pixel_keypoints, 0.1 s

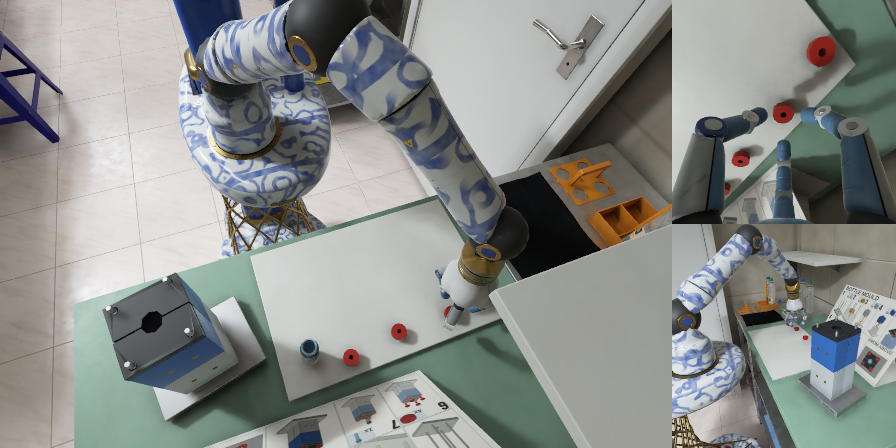R 229 157 676, 6 58 81, 47 70 -53, 44, tips 0 -30 147, 26 15 146, -26 15 147. Base. Camera 1535, 3 -50 -87

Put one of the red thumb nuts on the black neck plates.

R637593521607608519626647531t500505500i496497500m504498500 B500500500
